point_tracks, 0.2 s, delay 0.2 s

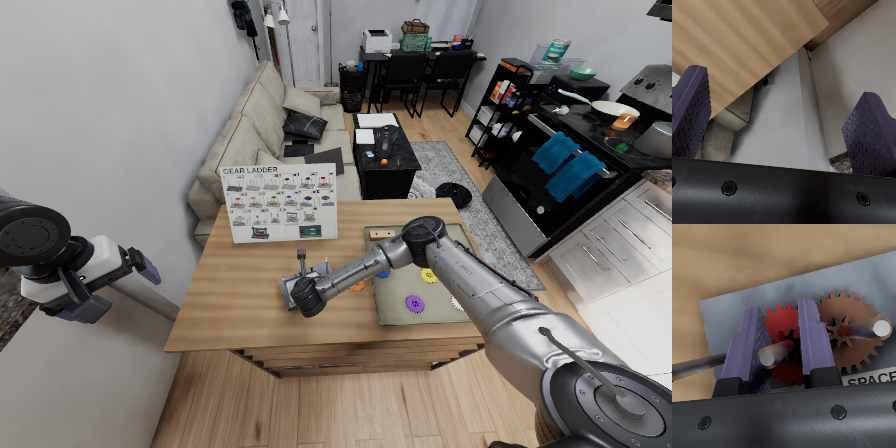R -114 180 741, -26 -5 97, 93 -29 23, 21. L -378 118 391, 0 64 77, -77 49 -41, 94. Base. Head -40 50. Camera 751, 0 -64 -77
0: (305.1, 289.5, 0.625)
1: (294.4, 279.6, 0.736)
2: (306.5, 275.3, 0.746)
10: (51.9, 253.5, 0.299)
11: (77.9, 312.0, 0.367)
12: (154.4, 271.6, 0.414)
base: (0.000, 0.000, 0.000)
head: (-0.697, 0.872)

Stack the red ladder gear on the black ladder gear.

0: (305.0, 289.5, 0.625)
1: (292.1, 280.4, 0.735)
2: (308.6, 274.6, 0.748)
10: (51.8, 253.5, 0.299)
11: (77.9, 312.0, 0.367)
12: (154.3, 271.5, 0.414)
head: (-0.696, 0.872)
